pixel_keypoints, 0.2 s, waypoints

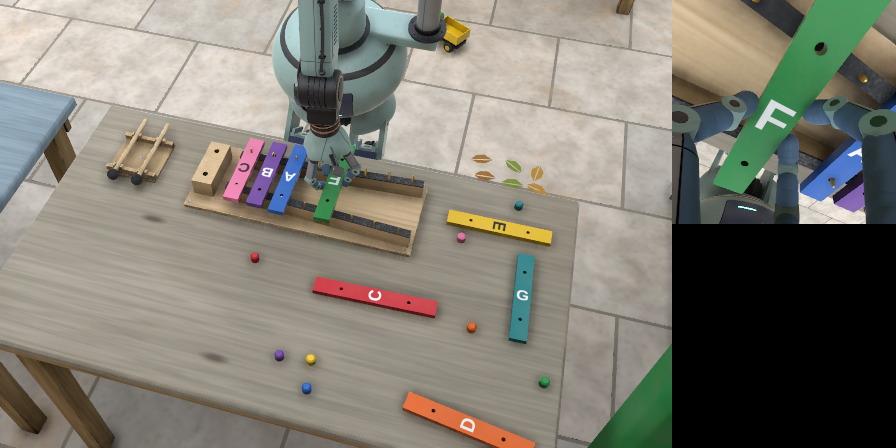R -10 -96 1519, 7 62 78, -96 -17 22, 35, tips 0 -30 147, 18 15 144, -18 15 144. Base. Camera 1235, 0 -60 -80

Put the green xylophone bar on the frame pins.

R490378508504440508485435506t500512496i496494498m504494498
